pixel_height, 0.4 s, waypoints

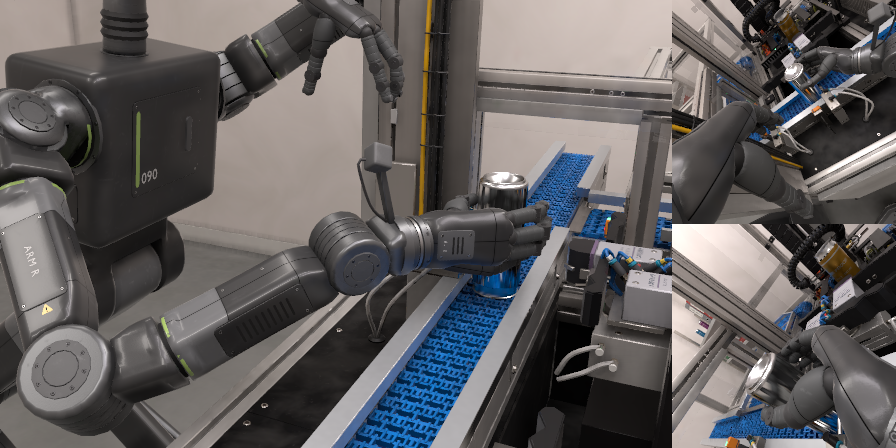R 201 278 843, 50 0 87, 87 0 -50, 69, tips 15 7 125, 21 92 126, 4 89 125, -12 90 122, -28 91 109. L 17 165 999, 0 100 0, -91 0 42, 96, tips 15 12 123, 21 -106 124, 4 -106 125, -13 -107 122, -28 -104 102. Camera 451, 0 34 94, 100 0 0

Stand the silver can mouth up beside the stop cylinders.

R502205173500500500489t500504500i500493500m500492500r500491500l500493500 L347089285500500500500
